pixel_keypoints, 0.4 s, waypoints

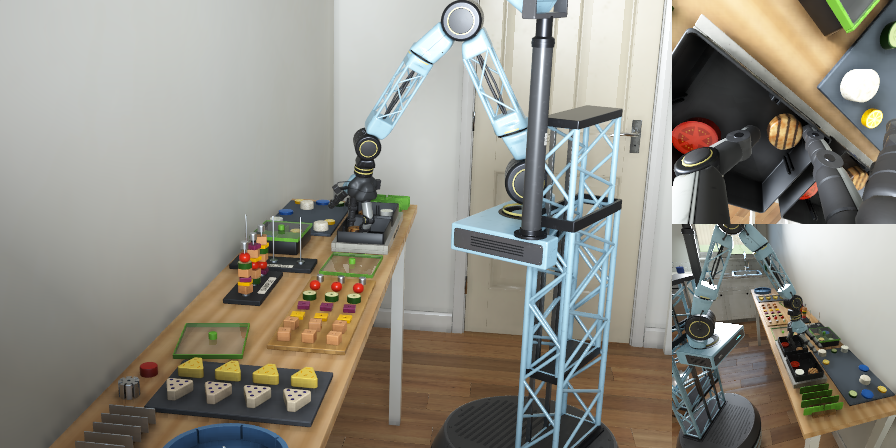R 66 2 2792, -10 89 44, -43 -44 79, 57, tips 0 -44 176, 30 126 155, 0 36 192, -30 126 155. Base. Camera 1688, 0 -96 -27

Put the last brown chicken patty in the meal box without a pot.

R524449499526509498514491501t500498501i500500500m500500500r500500500 B500500500
